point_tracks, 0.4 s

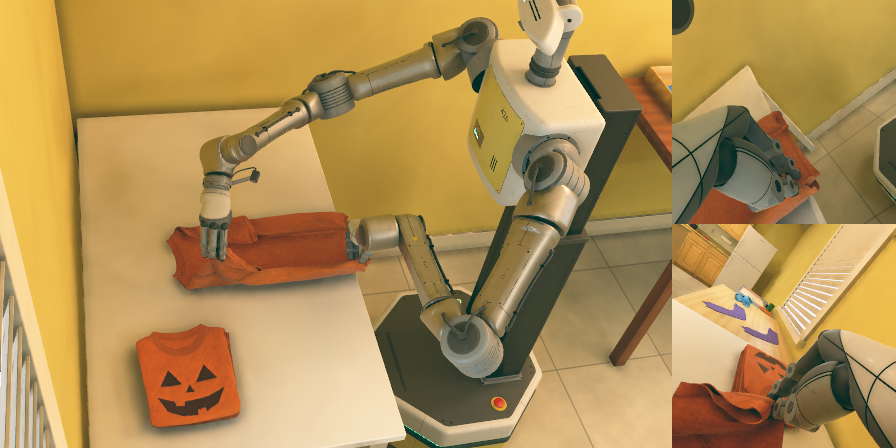R -270 69 1886, -11 93 36, 5 37 -93, 0, tips 17 44 135, 27 54 136, 5 50 133, -11 51 132. L 62 78 2031, -12 68 72, 19 73 -66, 0, tips 17 -43 134, 26 -54 136, 5 -52 135, -11 -51 131. Base. Camera 2365, 12 -68 -72
0: (220.1, 204.3, 1.843)
1: (217.2, 251.5, 1.895)
2: (216.5, 255.0, 1.877)
3: (0.017, 0.044, 0.135)
4: (0.027, 0.054, 0.136)
5: (0.005, 0.050, 0.133)
6: (-0.011, 0.051, 0.132)
10: (367.5, 221.6, 1.944)
11: (360.9, 257.9, 2.024)
12: (359.2, 251.8, 2.037)
13: (0.017, -0.043, 0.134)
14: (0.026, -0.054, 0.136)
15: (0.005, -0.052, 0.135)
16: (-0.011, -0.051, 0.131)
base: (0.000, 0.000, 0.000)

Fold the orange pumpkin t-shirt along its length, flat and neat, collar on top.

0: (215.5, 189.3, 1.879)
1: (213.2, 236.6, 1.929)
2: (212.6, 239.8, 1.910)
3: (0.023, 0.083, 0.114)
4: (0.018, 0.031, 0.124)
5: (0.005, 0.042, 0.129)
6: (-0.011, 0.052, 0.132)
10: (364.2, 211.8, 1.965)
11: (358.5, 249.9, 2.040)
12: (356.7, 244.0, 2.054)
13: (0.022, -0.080, 0.114)
14: (0.019, -0.031, 0.124)
15: (0.005, -0.041, 0.129)
